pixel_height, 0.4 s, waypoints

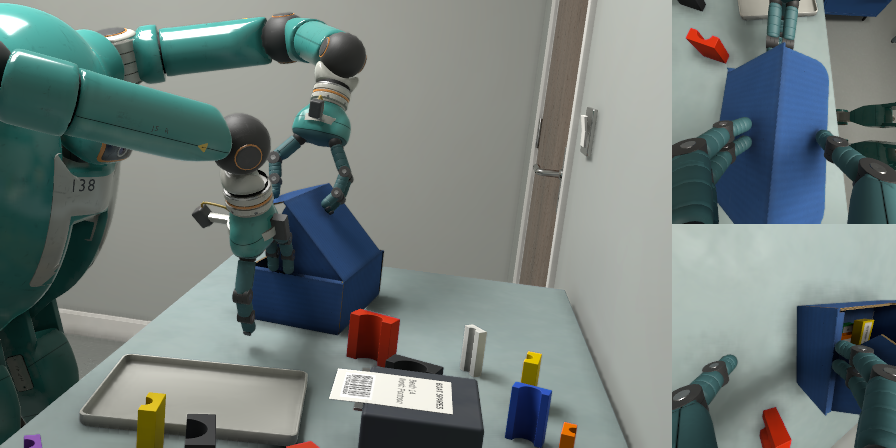R -66 332 1080, 15 89 42, 25 -45 86, 106, tips 0 -61 146, 12 63 146, -12 62 146. L -31 225 1246, -18 90 -38, -96 -8 26, 70, tips 0 44 146, 12 -43 146, -12 -44 147. Base. Camera 393, 2 21 98, 100 -9 0

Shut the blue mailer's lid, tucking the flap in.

R263296055498500501485t500500500i500494501m500497501 L303201159498502492499t500500499i500500500m500501500 B500500500
